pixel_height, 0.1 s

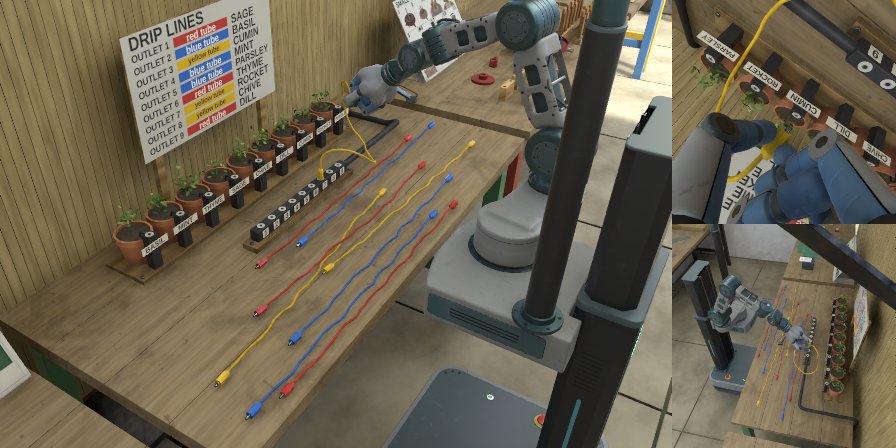R 32 708 1540, -58 67 46, -68 -10 -72, 4, tips 0 -22 159, -18 0 123, 0 0 148, 22 0 94. Base. Camera 916, -1 58 82, 100 1 0

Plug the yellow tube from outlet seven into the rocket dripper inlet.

R367100208522482507496t500517492i494500491m500487491r501500504 B500500500
